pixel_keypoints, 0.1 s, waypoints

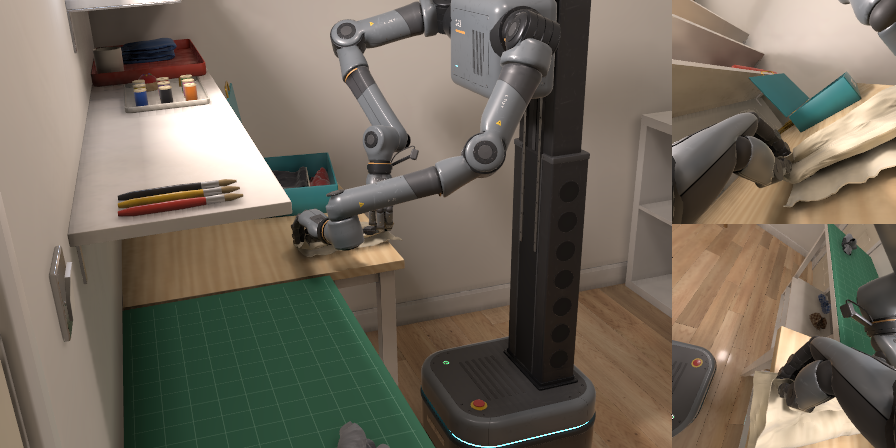R 132 -1 1977, 8 74 66, -12 67 -74, 0, tips 14 47 120, 24 55 124, 6 58 125, -13 51 121. L -70 38 1921, -30 54 79, 48 79 -37, 0, tips 17 -46 121, 24 -56 124, 6 -54 124, -13 -51 121. Base. Camera 1581, -6 -92 -38

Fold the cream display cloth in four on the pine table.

R548449494551490500551502498t506515492i499487494m500492496r500501500 L485486495472525498468515497t503483492i499514494m500505497r500500500 B500500499
